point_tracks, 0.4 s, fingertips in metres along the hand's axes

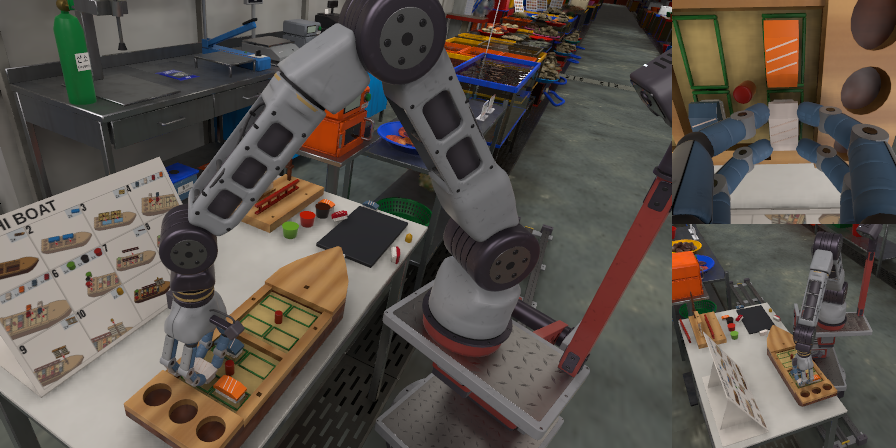R -228 235 736, -10 86 51, -47 41 -78, 22, tips 18 -19 146, 18 19 146, -18 19 146, -18 -19 146. Base. Camera 1507, 10 -85 -52
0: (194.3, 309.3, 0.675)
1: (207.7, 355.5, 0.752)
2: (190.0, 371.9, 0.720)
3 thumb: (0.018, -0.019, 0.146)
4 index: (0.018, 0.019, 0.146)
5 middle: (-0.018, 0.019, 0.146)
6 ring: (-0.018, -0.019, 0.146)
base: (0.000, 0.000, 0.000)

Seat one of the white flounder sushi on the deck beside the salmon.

0: (194.7, 312.7, 0.679)
1: (209.3, 357.0, 0.759)
2: (188.8, 376.2, 0.721)
3 thumb: (0.018, -0.022, 0.146)
4 index: (0.018, 0.022, 0.146)
5 middle: (-0.018, 0.022, 0.146)
6 ring: (-0.018, -0.022, 0.146)
